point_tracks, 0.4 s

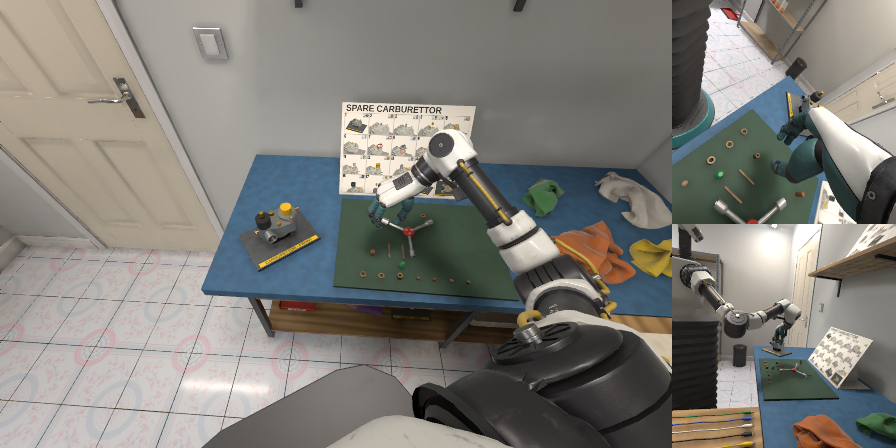R 131 -6 702, -5 64 76, -98 10 -15, 30, tips 15 24 125, 23 69 126, 6 69 125, -10 40 66, -21 40 59. Base. Head -26 49. Camera 694, 0 -65 -76
0: (397.8, 184.8, 0.611)
1: (396.8, 219.6, 0.706)
2: (377.7, 221.6, 0.699)
3: (0.015, 0.024, 0.125)
4: (0.023, 0.069, 0.126)
5: (0.006, 0.069, 0.125)
6: (-0.010, 0.040, 0.066)
7: (-0.021, 0.040, 0.059)
base: (0.000, 0.000, 0.000)
head: (-0.448, 0.851)

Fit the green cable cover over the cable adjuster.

0: (418.1, 220.1, 0.645)
1: (413.7, 248.4, 0.742)
2: (396.4, 252.1, 0.730)
head: (-0.446, 0.851)
